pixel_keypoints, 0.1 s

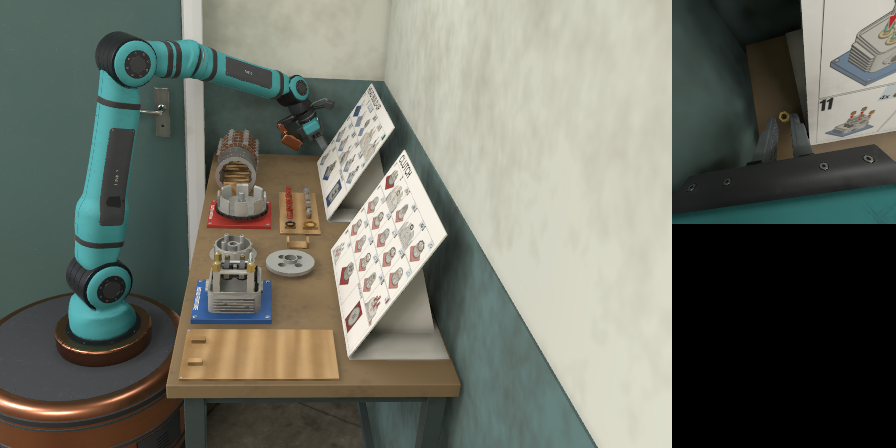R -28 -233 2189, 48 76 43, 9 44 -89, 18. Camera 776, 7 -90 -44

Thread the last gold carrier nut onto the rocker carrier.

R473346501
